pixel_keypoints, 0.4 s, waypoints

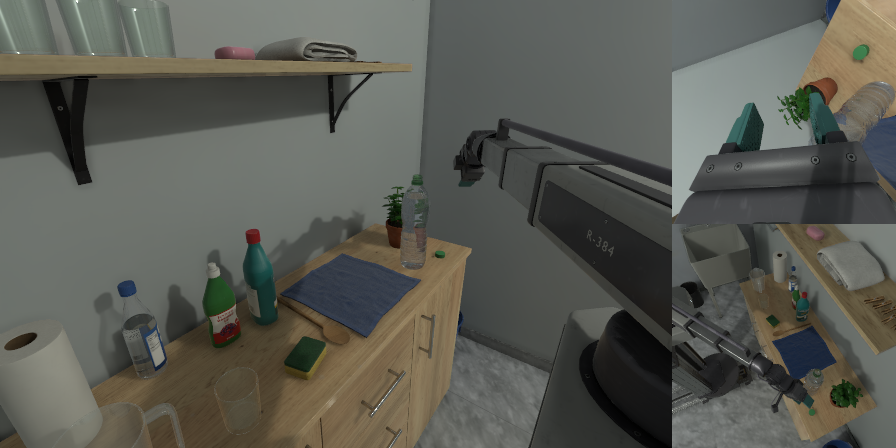R 404 -158 1055, 11 29 95, -4 96 -28, 59. Base. Camera 608, -4 -92 -39

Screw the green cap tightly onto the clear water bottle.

R638396500626407500628441500 B514500500
